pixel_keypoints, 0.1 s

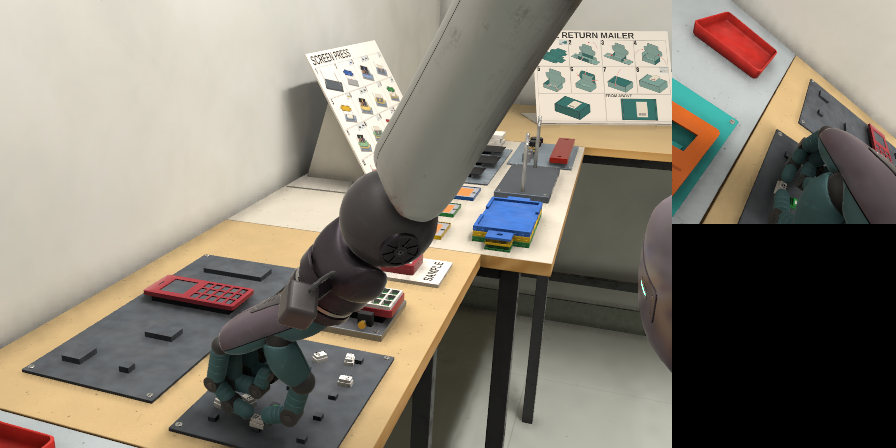R -71 180 655, -1 95 31, -91 -14 38, 2, tips 18 33 106, 19 56 108, 6 43 74, -10 40 65, -21 40 59. Base. Camera 385, 1 -95 -31

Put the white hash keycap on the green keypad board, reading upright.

R418613500430796501413790498t501504498i501496498m500500497r500500497l501500497
